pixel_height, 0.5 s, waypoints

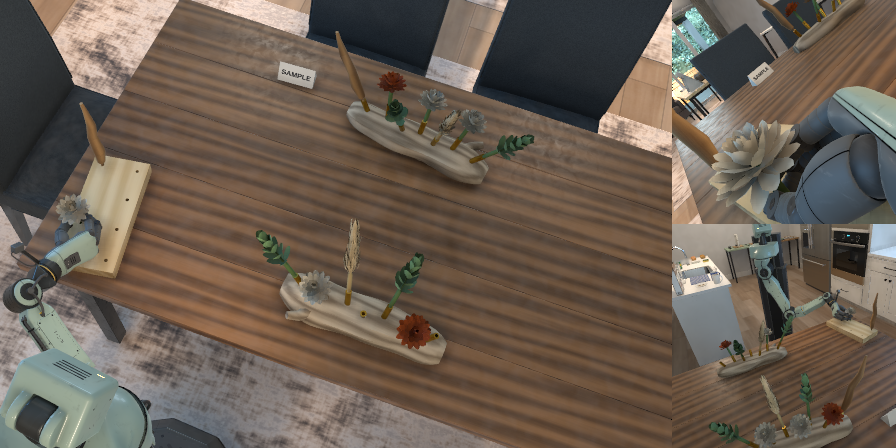R -511 1672 853, -21 38 90, 97 0 23, 6, tips 19 42 148, 31 65 149, 9 68 150, -13 50 71. Camera 1746, 8 89 46, 100 -9 0

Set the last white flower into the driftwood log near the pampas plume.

R075213096500500500494t501512496i499495498m499494497r500501497
